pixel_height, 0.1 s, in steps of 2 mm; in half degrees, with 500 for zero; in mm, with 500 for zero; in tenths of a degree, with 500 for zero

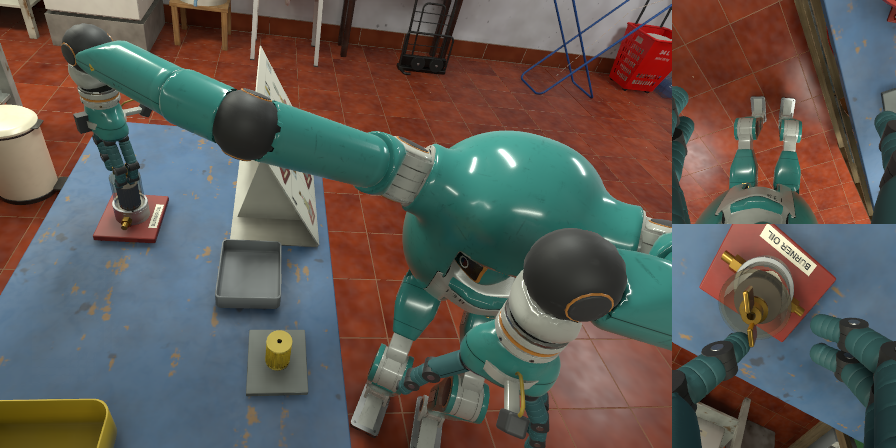R -336 549 687, 0 100 1, 69 0 -72, 42, tips 0 -33 146, 12 26 147, -12 26 147. L 223 470 233, 0 100 0, -94 0 33, 126, tips 0 75 145, 12 -74 147, -12 -74 147. Base. Camera 1479, 10 67 74, 99 -15 0

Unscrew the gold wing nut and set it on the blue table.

R119166465500500500498t500502500i500500500m500500500 L469408505 B500500500
